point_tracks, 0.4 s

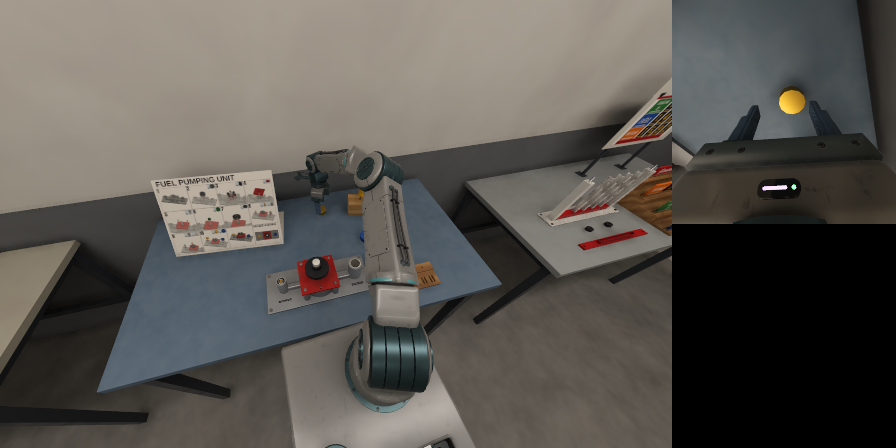R -71 -84 1009, 0 66 75, 14 -74 66, 71. Base. Camera 759, 0 -66 -75
0: (317.7, 183.1, 0.919)
1: (317.3, 211.5, 0.979)
2: (320.9, 197.6, 1.039)
base: (0.000, 0.000, 0.000)

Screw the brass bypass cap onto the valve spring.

0: (317.6, 183.7, 0.927)
1: (317.7, 211.8, 0.987)
2: (320.6, 197.9, 1.047)
